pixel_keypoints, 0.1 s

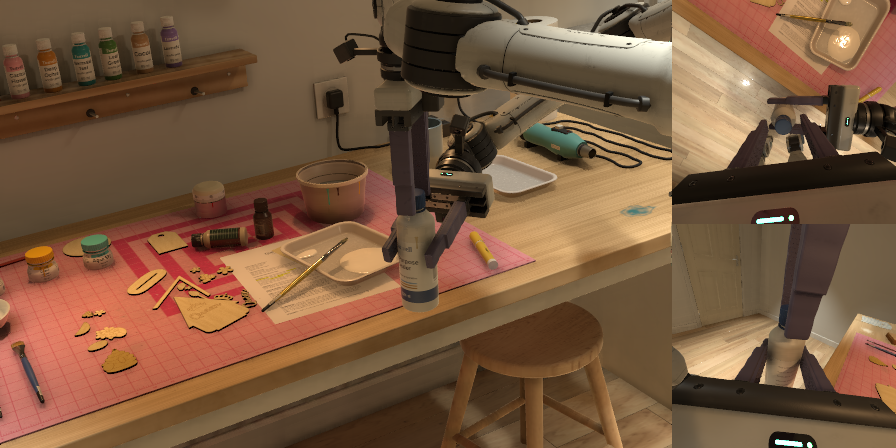R 101 40 1232, -42 61 -67, -88 -11 46, 51. L 104 -38 1221, 9 91 39, 35 -40 85, 60. Camera 678, -9 -91 -40

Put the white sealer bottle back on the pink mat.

R604464501595547502551537500 L571328500585440501566475499
